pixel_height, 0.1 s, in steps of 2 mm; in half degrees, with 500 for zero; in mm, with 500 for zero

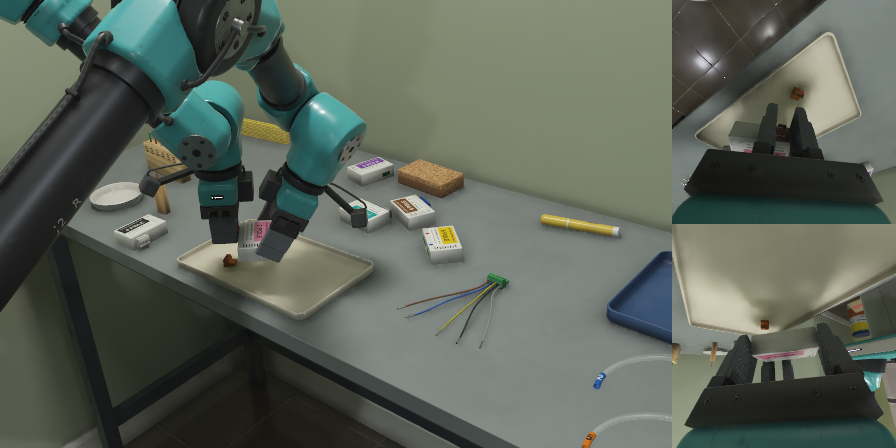R -141 548 1023, -54 84 4, 5 9 -100, 74. L -212 545 1041, -6 100 8, -5 -8 100, 19. Camera 1405, -4 46 88, 100 8 0

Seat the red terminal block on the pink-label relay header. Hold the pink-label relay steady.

R277233428500501500490 L219229430500501500499
